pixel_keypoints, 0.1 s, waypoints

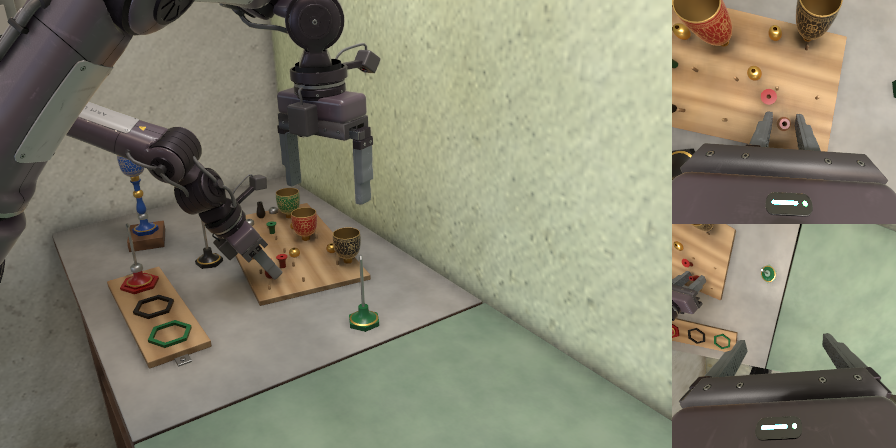R -12 -52 826, 6 91 41, 76 23 -61, 110. L -123 80 1177, 50 65 57, 47 34 -81, 32. Base. Camera 1406, -6 -91 -42

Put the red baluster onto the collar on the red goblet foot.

R483303500454426500529454500 L395501500437568506430557494 B500500500
